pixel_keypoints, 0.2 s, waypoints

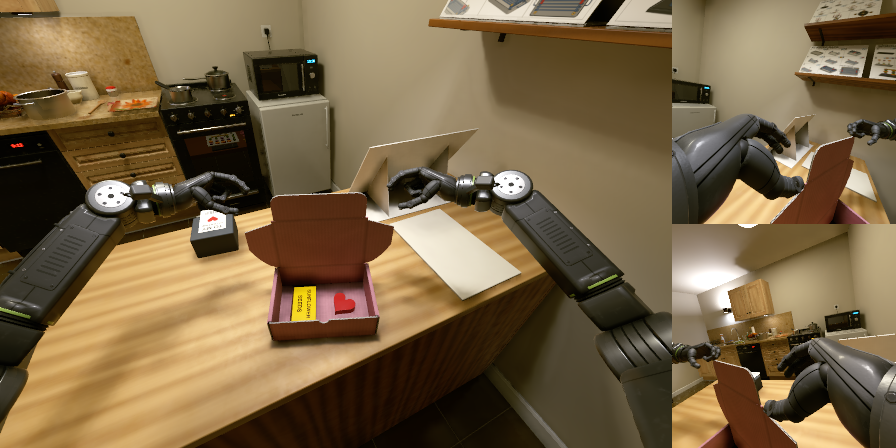R 131 -61 573, -87 45 20, -32 -82 48, 39, tips 13 13 104, 20 65 105, 5 65 105, -8 34 56, -18 33 50. L -201 -49 556, 88 39 28, -21 84 -51, 40, tips 13 -13 104, 20 -65 106, 5 -66 105, -9 -34 56, -18 -32 50. Base. Head -4 39. Camera 1437, 0 -78 -63

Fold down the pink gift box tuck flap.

R602418503554473506544444500t500501500i500500500m500500500r500500500l500500500 L356427508408483505421446510t500500500m500500500r500500501l500500500 B500500500
